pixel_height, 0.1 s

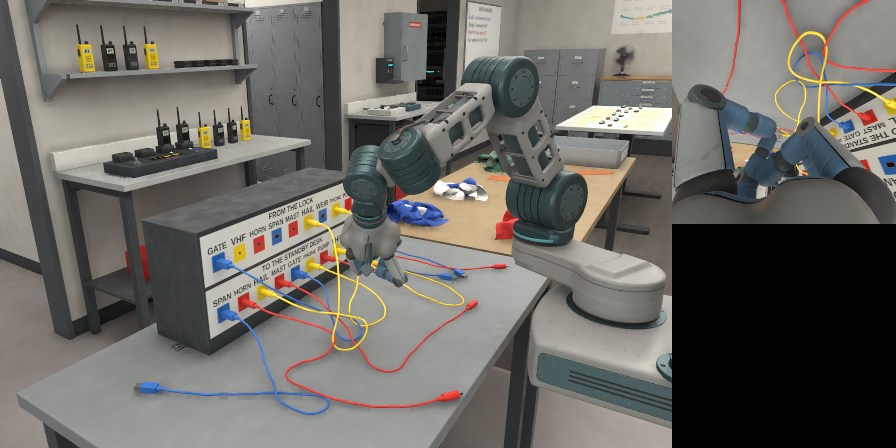R 61 414 955, 6 86 50, -63 -36 69, 34, tips 0 -25 127, -23 0 98, 0 28 157, -29 0 158. Base. Camera 571, -1 31 95, 100 2 0

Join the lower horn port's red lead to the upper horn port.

R380283144500522499501t500500500i500500500m500500500r500500500 B500500500
